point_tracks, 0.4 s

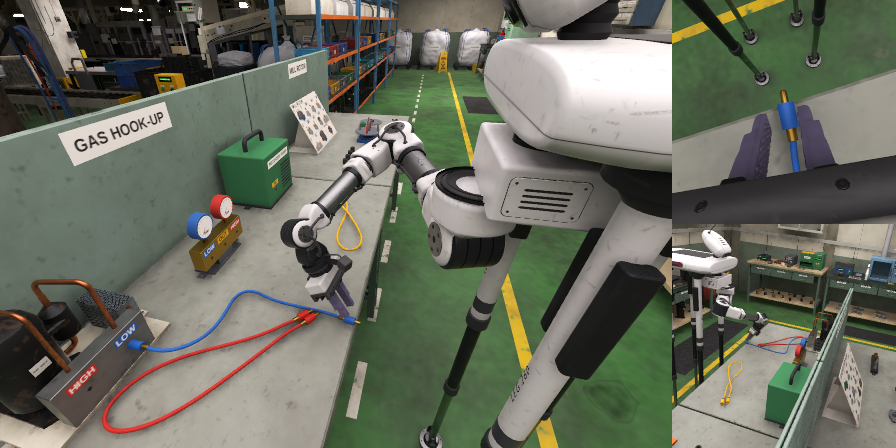R 25 203 753, 48 82 32, -36 52 -78, 26. Base. Camera 637, -2 -84 -55
0: (320.8, 268.3, 0.715)
1: (348.2, 299.2, 0.771)
2: (341.9, 312.9, 0.735)
base: (0.000, 0.000, 0.000)

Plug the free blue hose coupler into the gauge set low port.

0: (322.5, 279.4, 0.731)
1: (349.3, 308.7, 0.788)
2: (343.4, 322.6, 0.751)
